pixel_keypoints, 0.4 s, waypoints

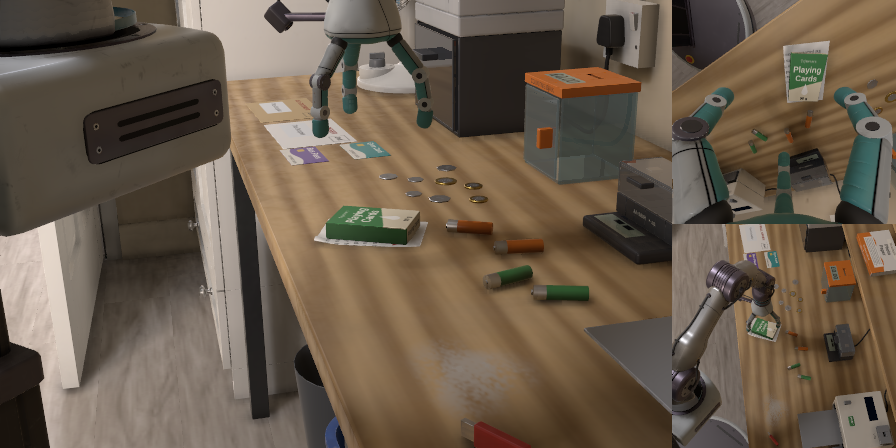R 29 -110 926, 4 94 33, 73 -26 64, 105, tips 0 -59 123, 51 30 123, -51 30 123. Camera 352, -4 -94 -34

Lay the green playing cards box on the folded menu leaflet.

R522152497478351494570319498t500499500i500500500m500500500
